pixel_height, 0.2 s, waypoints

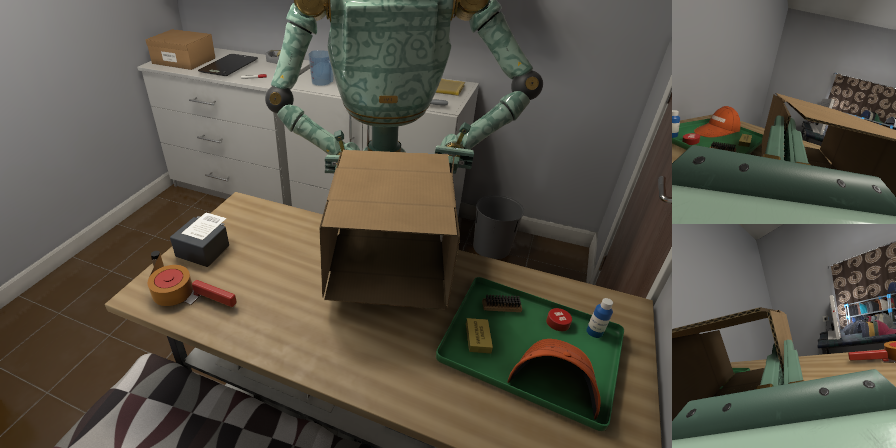R -6 708 1199, -12 -26 -96, -99 0 13, 3. L 308 678 1176, -23 -24 -94, -97 -5 25, 3. Base. Camera 919, -1 60 80, 100 2 0

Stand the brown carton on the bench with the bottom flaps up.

R339172210500499498497 L452165241501501502497 B510499500
